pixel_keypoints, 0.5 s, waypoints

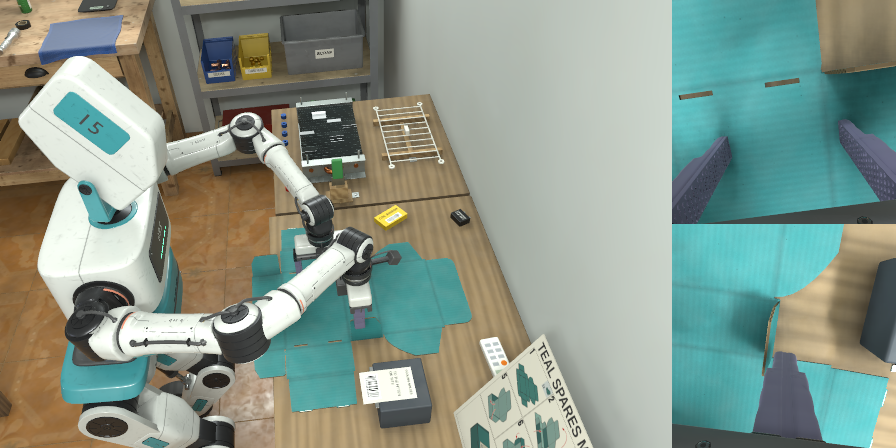R 55 228 1382, 7 72 69, 11 68 -72, 0. L -29 154 1576, 5 72 69, 99 -11 4, 110. Base. Camera 1212, -5 -72 -69

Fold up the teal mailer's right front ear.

R481636463485680466485691465 L485544506514586506463595505 B500500500
